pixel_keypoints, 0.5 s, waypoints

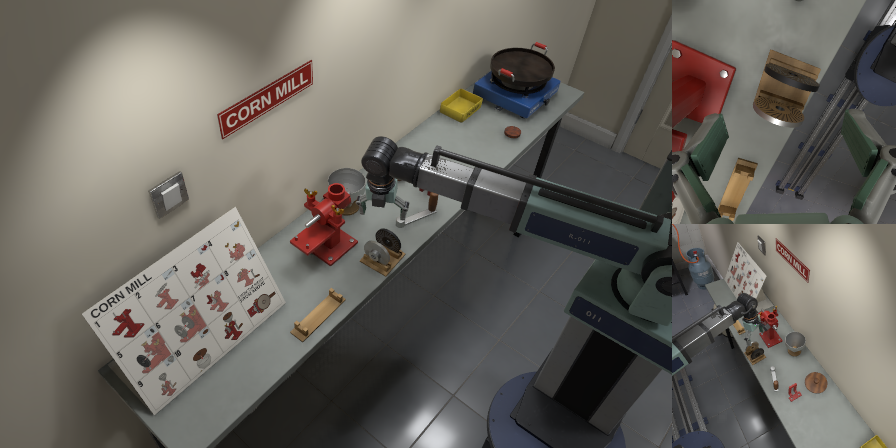R 125 -26 1535, 10 58 81, 97 14 -22, 95. Base. Camera 1275, 0 -68 -74

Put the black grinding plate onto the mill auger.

R548467529535491534567518522 B500500500
